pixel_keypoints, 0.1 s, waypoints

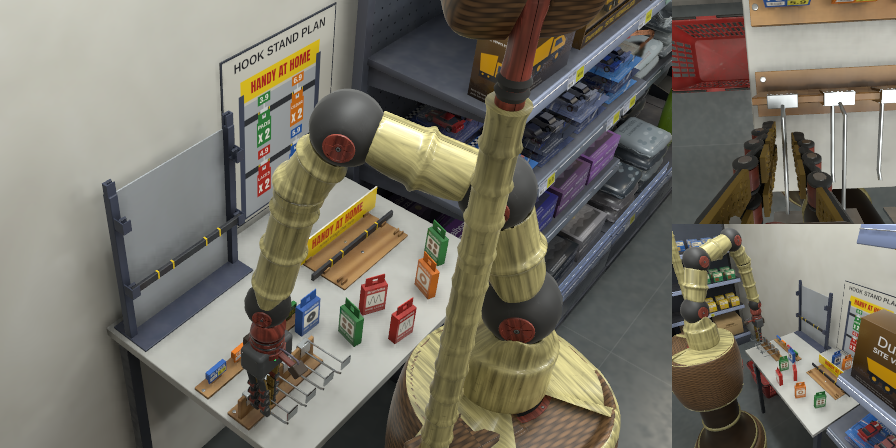R -138 344 1669, -7 74 67, 63 -48 60, 16. Camera 1447, 6 -75 -66

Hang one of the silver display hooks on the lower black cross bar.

R431713509423778508435762508
